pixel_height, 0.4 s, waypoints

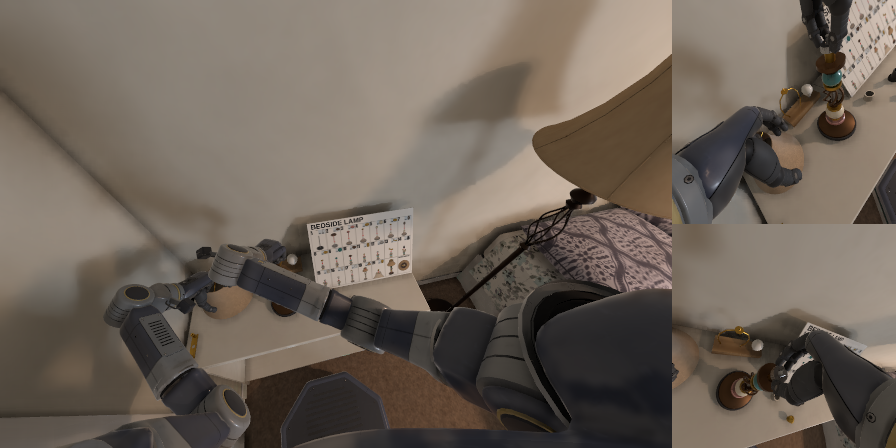R -197 605 338, 0 100 0, 23 0 97, 21, tips 16 27 124, 24 62 125, 6 63 125, -10 43 56, -22 41 51. L -357 678 270, 21 98 -4, -21 0 -98, 64, tips 15 -7 125, 24 -87 126, 6 -86 125, -10 -40 66, -21 -39 60. Base. Camera 901, 0 77 64, 100 0 0

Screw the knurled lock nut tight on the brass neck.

R270264296500547499485t500508498i499495498m500494498r499500500l501499501 L219295223t500500500i500500500m500500500r500500500l500500500 B500500500
